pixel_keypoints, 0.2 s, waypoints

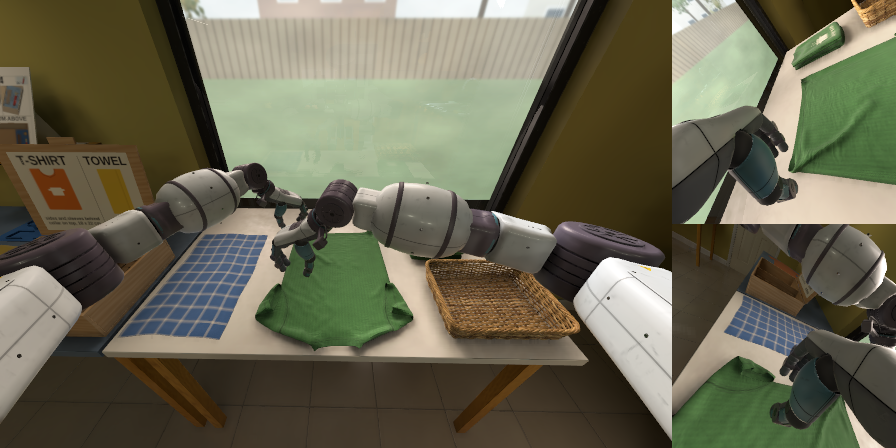R -115 122 629, -2 82 58, -94 -21 27, 50, tips 21 23 153, 30 93 155, 6 93 155. L -174 -5 884, -5 75 65, -85 31 -43, 50, tips 21 -23 153, 30 -93 154, 5 -93 154. Base. Head 0 35. Camera 581, 0 -82 -57

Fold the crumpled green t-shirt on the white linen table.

R433529442454585449427578443t500500500i500501500m500500500 L454462505446503505465496506t500500500i500500500m500500500 B500500500 E497500
